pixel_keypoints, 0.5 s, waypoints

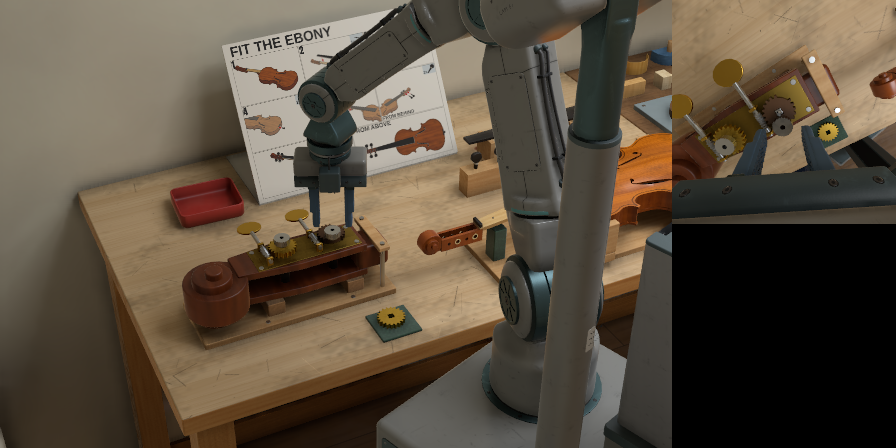R -5 -10 1783, 3 81 58, 100 0 -5, 40. Base. Camera 1173, -3 -82 -57

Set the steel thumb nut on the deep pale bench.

R492415509477509509513508510 B500500500
